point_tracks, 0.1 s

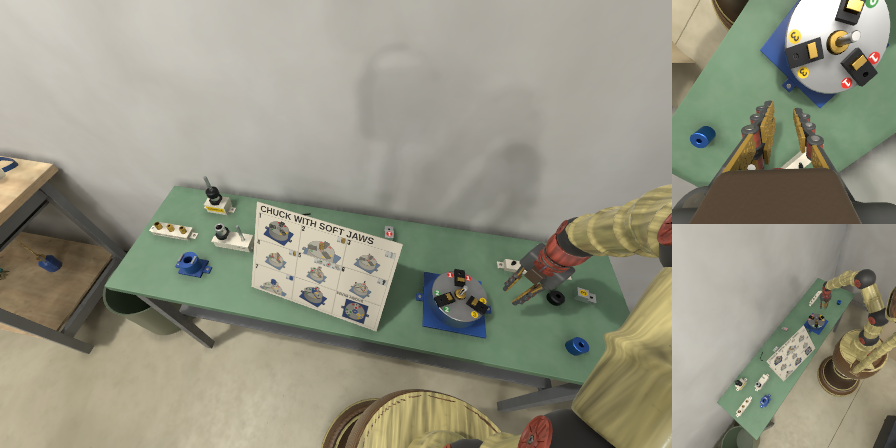R 497 188 841, -1 58 81, -56 -67 48, 27. Base. Camera 922, 0 -59 -81
0: (538.1, 270.9, 0.743)
1: (521.5, 297.4, 0.829)
2: (507.1, 284.0, 0.852)
base: (0.000, 0.000, 0.000)

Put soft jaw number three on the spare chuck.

0: (563.5, 267.7, 0.747)
1: (543.5, 295.2, 0.832)
2: (531.0, 280.4, 0.857)
